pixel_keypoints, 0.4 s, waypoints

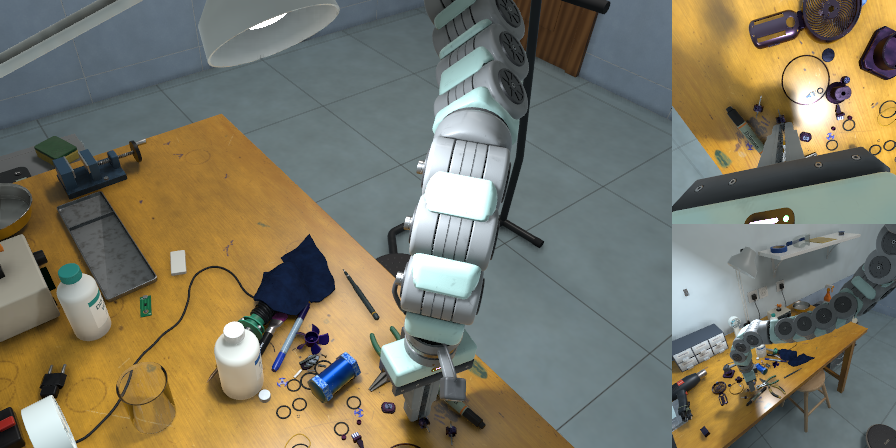R 113 256 809, -1 74 67, -92 25 -29, 7. Base. Camera 749, 1 -74 -67

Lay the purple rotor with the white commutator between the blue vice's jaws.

R564568387537674379522678373 B500500500
